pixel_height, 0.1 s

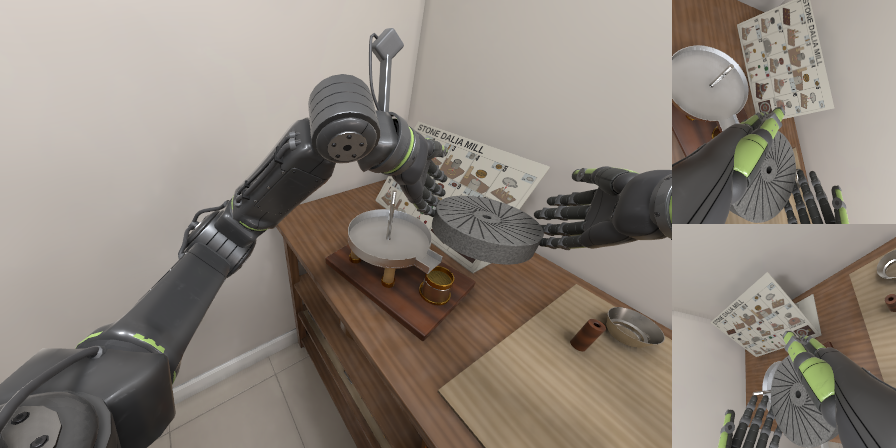R 243 166 320, -68 17 72, 64 63 45, 28, tips 56 104 74, 27 144 96, 4 150 106, -18 145 97, -40 123 85. L 201 164 342, 98 16 -15, -1 -63 -77, 30, tips 55 -104 74, 26 -144 97, 4 -154 102, -18 -145 97, -40 -122 85. Base. Head 28 36. Camera 524, 0 58 81, 100 0 0

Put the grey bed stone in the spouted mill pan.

R515178363504496505501t500500501i500500500m500503496r497481516l506490509 L496173365498504493499t500500500i501500500m500500500r498516514l505510511 B501502503
